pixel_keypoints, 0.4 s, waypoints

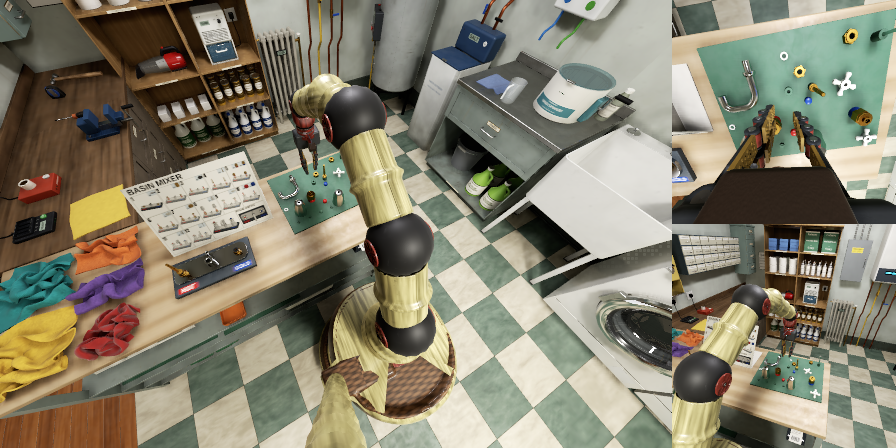R -111 -247 964, 0 52 86, 93 -32 20, 29. Base. Camera 860, 0 -50 -87

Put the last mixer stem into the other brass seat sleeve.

R486369539482404536492400536 B500500500
